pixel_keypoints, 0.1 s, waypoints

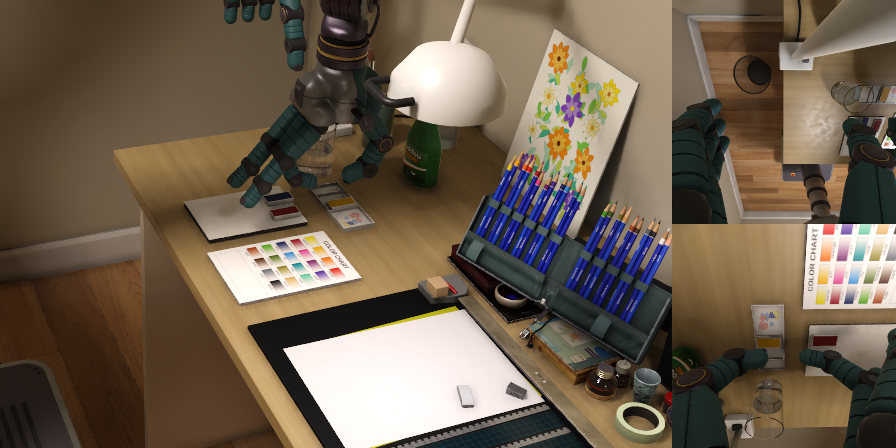R -12 -71 1950, -9 84 53, -90 16 -40, 48, tips 0 -40 208, 37 164 207, 0 37 211, -37 159 211. L -124 -365 2128, -8 85 53, 43 51 -75, 202, tips 0 120 232, 37 -117 234, 0 -117 234, -37 -117 234. Camera 1030, 7 -85 -53

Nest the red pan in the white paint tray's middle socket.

R475353491488440491449448490t500500500i500499501m500499500r500506494 L437131500457246500413181500
